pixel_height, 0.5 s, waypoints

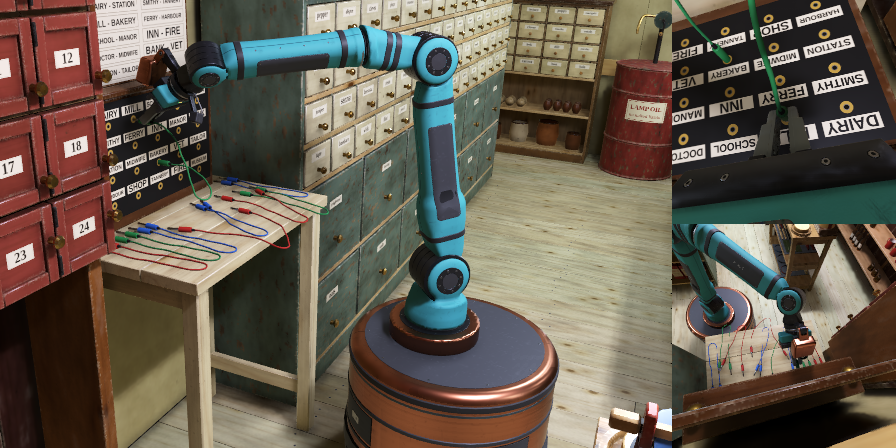R -440 404 1694, -70 65 31, -41 0 -91, 12. Camera 678, 1 36 93, 100 -4 0

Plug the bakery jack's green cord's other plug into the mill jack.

R138116274500500501488
